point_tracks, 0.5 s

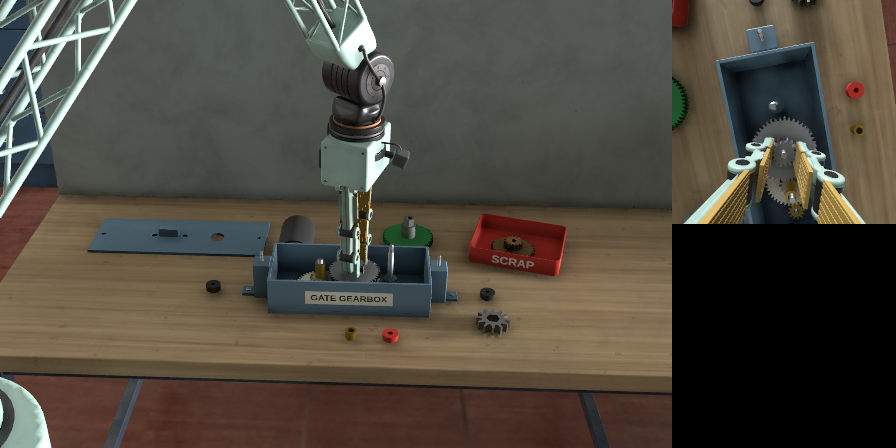R 32 59 1512, -1 87 50, -36 46 -81, 29. Base. Camera 884, 1 -87 -50
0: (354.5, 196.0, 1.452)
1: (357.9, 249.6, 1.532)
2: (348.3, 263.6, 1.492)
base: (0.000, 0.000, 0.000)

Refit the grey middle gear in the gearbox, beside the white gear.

0: (354.2, 204.8, 1.460)
1: (357.2, 258.4, 1.538)
2: (348.8, 271.0, 1.503)
